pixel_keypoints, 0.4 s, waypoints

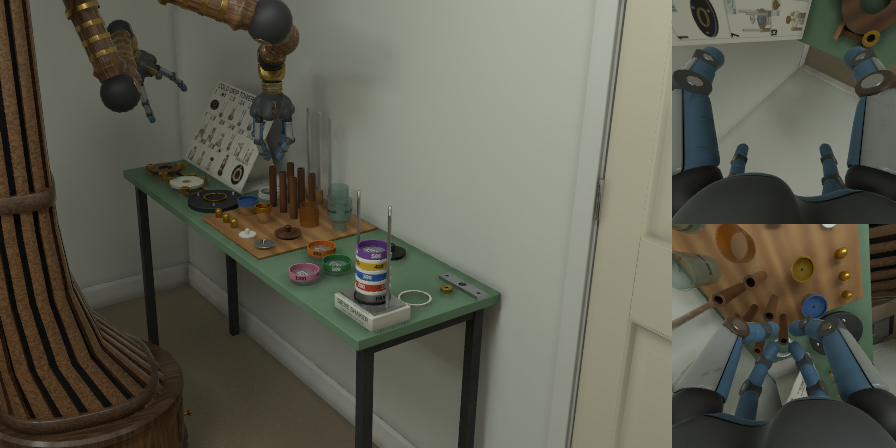R -183 -207 2547, -1 93 36, -81 -22 55, 27, tips 0 -23 179, 23 0 179, 0 23 179, -23 0 179. L -621 -437 2959, 18 56 81, 12 81 -58, 195, tips 0 110 179, 110 0 179, 0 -110 179, -110 0 179. Base. Camera 951, 0 -93 -37

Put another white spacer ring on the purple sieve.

R436337547446396546430393544i500500500m500500500r500500500 L304268500 B500500500
